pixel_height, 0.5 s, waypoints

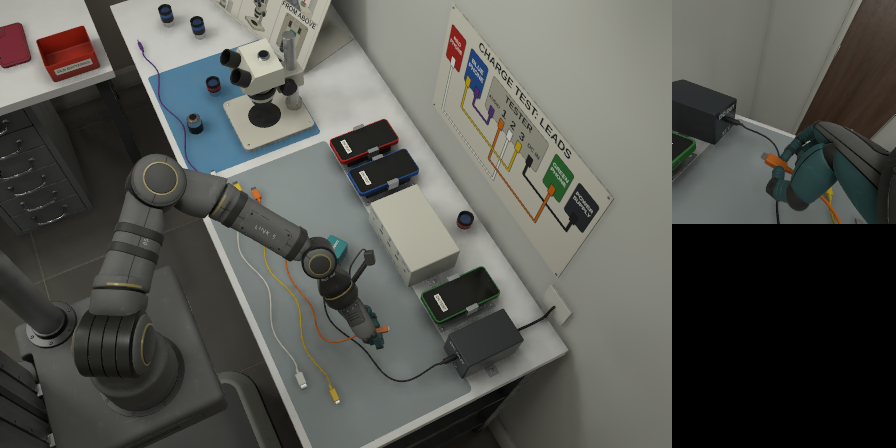R 86 1210 447, 43 90 8, 24 -3 -97, 3, tips 15 27 90, 15 48 92, 6 38 53. Base. Camera 1300, 0 87 50, 100 0 0

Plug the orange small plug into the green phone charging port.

R392328047500479500497t501509496i502491495m500500500 B500500500
